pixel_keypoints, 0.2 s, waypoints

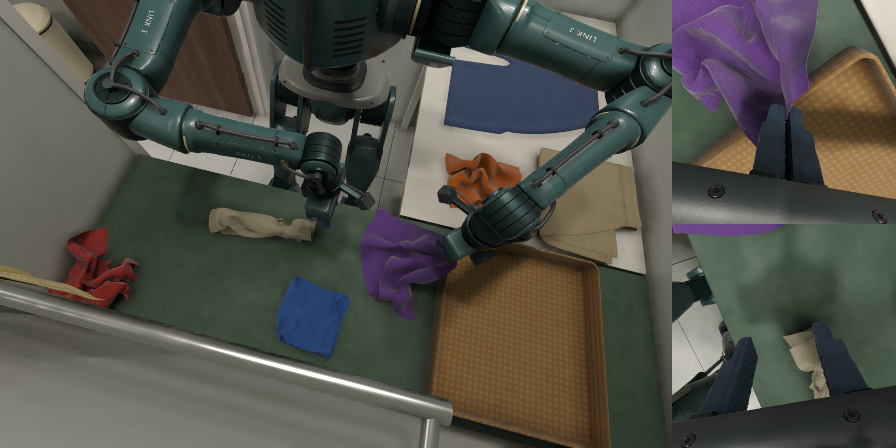R -15 -26 680, 4 38 92, -29 89 -36, 46. L 236 57 629, -4 35 94, 91 -38 18, 2. Base. Camera 1530, 5 -36 -93

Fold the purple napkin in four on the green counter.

R488440501 L646513489623537492612546490 B500500500
